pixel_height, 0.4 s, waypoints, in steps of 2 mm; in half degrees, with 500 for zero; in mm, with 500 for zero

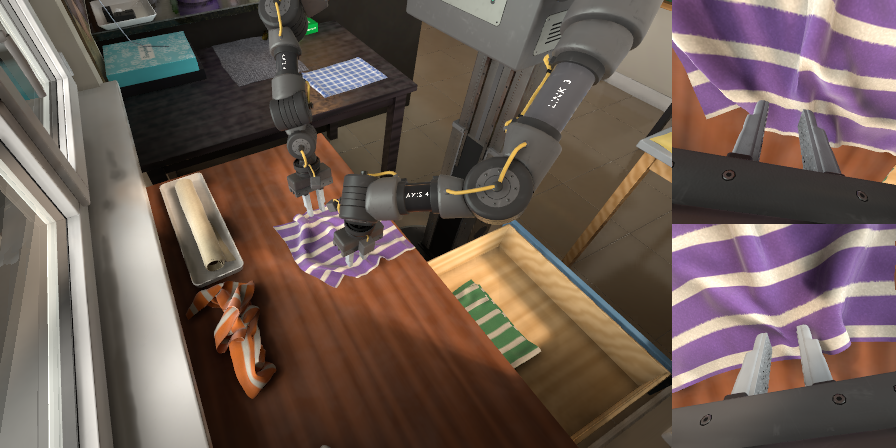R -64 769 717, 12 97 -21, -86 0 -52, 26. L 43 770 550, -2 100 5, 86 -1 52, 30. Camera 1606, -1 76 65, 100 1 0

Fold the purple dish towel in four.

R317211419500496500524 L350247418512496508520
